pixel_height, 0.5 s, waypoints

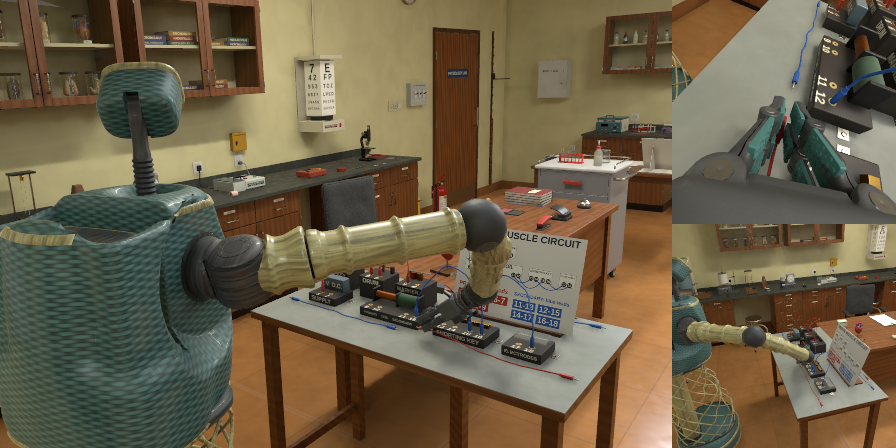R 254 756 1729, -64 61 46, 58 0 81, 10. Base. Camera 817, -1 24 97, 100 4 0

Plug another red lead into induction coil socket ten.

R406312105492438477490 B500500500
